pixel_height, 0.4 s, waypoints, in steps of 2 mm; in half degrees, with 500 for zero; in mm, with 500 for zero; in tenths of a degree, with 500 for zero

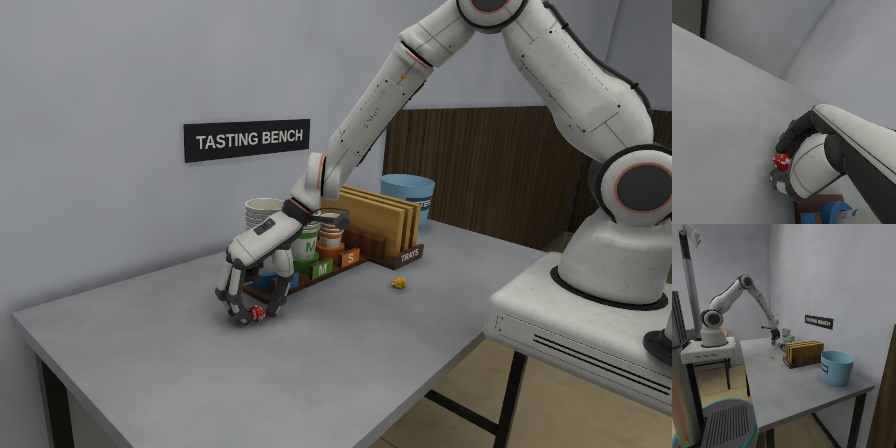R -120 451 797, -1 100 -1, -89 -1 -45, 32, tips 22 39 175, 33 92 177, 8 92 176, -14 57 89, -30 56 81. Base. Camera 1271, 2 31 95, 100 -7 0

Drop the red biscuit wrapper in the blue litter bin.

R256309411499500501513t499493502i501507501m500507502r500500505l500500503 B500500500
